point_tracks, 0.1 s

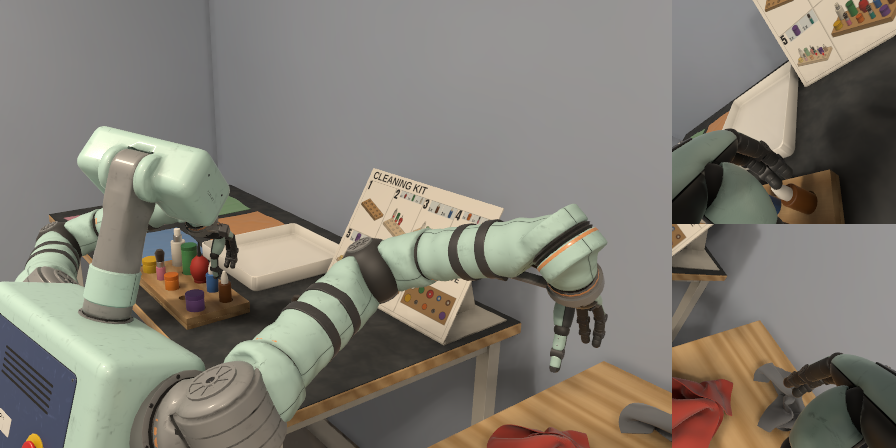R 308 164 864, 0 95 31, 70 -22 68, 81, tips 13 -10 103, 18 89 104, 3 90 105. L -236 93 1399, -1 95 32, -35 30 -89, 46, tips 13 -10 105, 18 -69 105, 3 -69 105. Base. Camera 1461, 0 -95 -32
0: (583.2, 263.6, 0.826)
1: (553.9, 363.9, 0.830)
2: (589.1, 336.5, 0.898)
3: (0.013, -0.010, 0.103)
4: (0.018, 0.089, 0.104)
5: (0.003, 0.090, 0.105)
10: (220.0, 212.8, 1.360)
11: (214.6, 272.9, 1.370)
12: (230.3, 261.7, 1.428)
13: (0.013, -0.010, 0.105)
14: (0.018, -0.069, 0.105)
15: (0.003, -0.069, 0.105)
base: (0.000, 0.000, 0.000)

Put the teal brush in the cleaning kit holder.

0: (583.3, 263.7, 0.826)
1: (553.9, 364.0, 0.829)
2: (589.1, 336.5, 0.898)
10: (238.6, 214.7, 1.347)
11: (231.7, 275.1, 1.357)
12: (249.8, 264.2, 1.413)
13: (0.012, -0.010, 0.105)
14: (0.017, -0.069, 0.105)
15: (0.003, -0.068, 0.105)
